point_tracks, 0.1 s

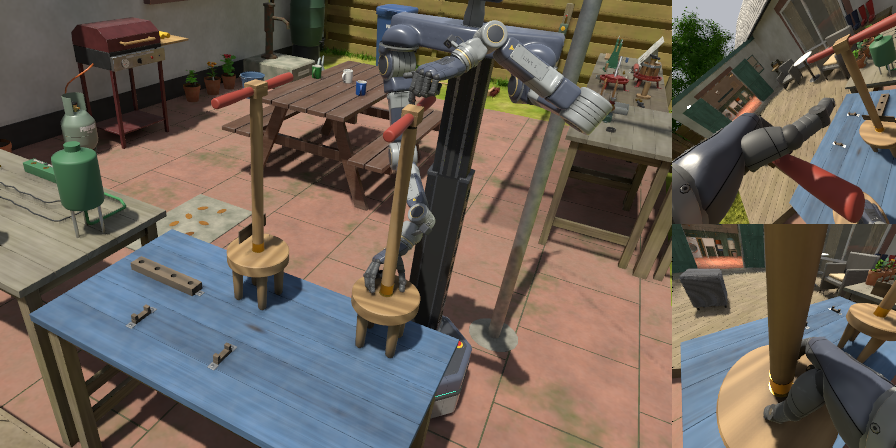R 148 186 1479, -1 100 -4, -98 -1 -21, 75, tips 15 2 125, 23 92 125, 7 92 126, -10 40 66, -22 39 60. L 203 -295 1265, -35 87 35, 83 11 54, 0, tips 108 -46 67, 21 -56 126, 5 -40 64, -10 -38 59, -21 -38 55. Base. Camera 1827, 7 -86 -51
0: (385.9, 245.5, 1.484)
1: (401.5, 286.6, 1.489)
2: (370.1, 287.0, 1.469)
3: (0.015, 0.002, 0.125)
4: (0.023, 0.092, 0.125)
5: (0.007, 0.092, 0.126)
6: (-0.010, 0.040, 0.066)
7: (-0.022, 0.039, 0.060)
10: (436.7, 57.0, 1.223)
11: (419.6, 105.4, 1.271)
12: (413.6, 103.5, 1.260)
13: (0.108, -0.046, 0.067)
14: (0.021, -0.056, 0.126)
15: (0.005, -0.040, 0.064)
16: (-0.010, -0.038, 0.059)
17: (-0.021, -0.038, 0.055)
base: (0.000, 0.000, 0.000)

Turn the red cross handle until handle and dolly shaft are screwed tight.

0: (385.7, 248.3, 1.491)
1: (400.3, 289.2, 1.499)
2: (369.5, 289.4, 1.478)
3: (0.009, 0.002, 0.125)
5: (0.006, 0.091, 0.126)
7: (-0.021, 0.039, 0.060)
10: (457.0, 61.7, 1.198)
11: (439.1, 111.0, 1.247)
12: (432.9, 109.1, 1.236)
13: (0.108, -0.046, 0.068)
14: (0.021, -0.055, 0.126)
